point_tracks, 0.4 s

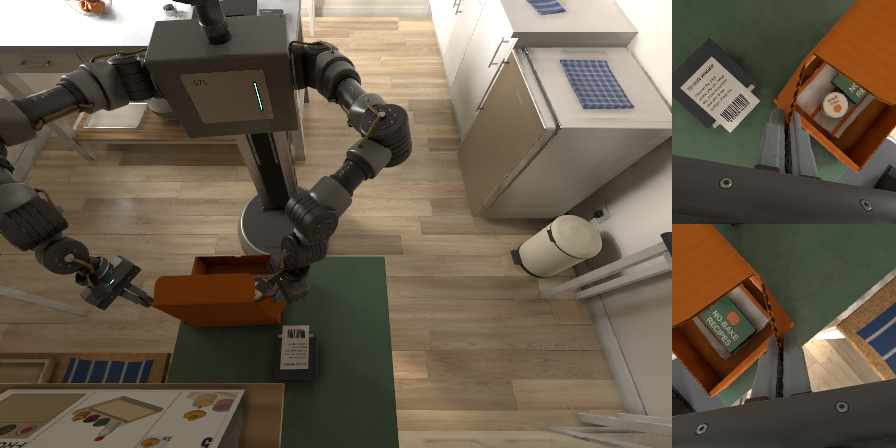R -472 192 759, 41 62 67, -48 77 -42, 2. L -148 183 764, -39 64 66, -53 -74 41, 3. Base. Camera 994, 0 -46 -89
0: (101.3, 275.5, 0.679)
1: (148.9, 296.0, 0.764)
2: (142.2, 303.9, 0.755)
10: (290.3, 270.0, 0.685)
11: (274.1, 292.1, 0.769)
12: (278.1, 299.6, 0.759)
base: (0.000, 0.000, 0.000)

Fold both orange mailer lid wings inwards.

0: (119.4, 258.9, 0.703)
1: (157.5, 289.0, 0.775)
2: (148.3, 294.9, 0.767)
10: (280.3, 254.4, 0.707)
11: (268.2, 285.6, 0.779)
12: (275.3, 291.1, 0.771)
